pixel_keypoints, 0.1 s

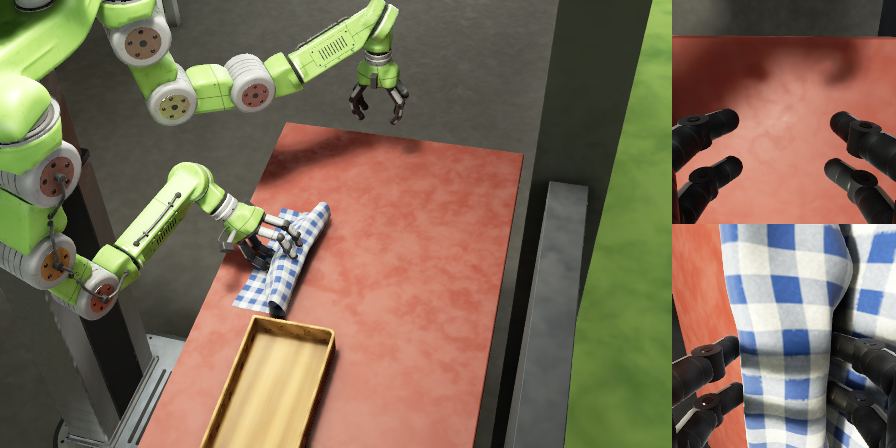R -110 64 1921, 74 59 32, -62 40 68, 53, tips 18 -35 147, 18 35 147, -18 34 146, -18 -35 147. L 100 -260 2103, 4 70 72, 96 16 -22, 60, tips 18 38 147, 18 -38 147, -18 -37 147, -18 38 147. Base. Camera 2241, -4 -70 -72

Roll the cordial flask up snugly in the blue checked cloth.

R403493501457534501434554503t500498500i500502500m500503500r500499499 L541269500560335500524329500t500501500i500499500m500500500 B500500500
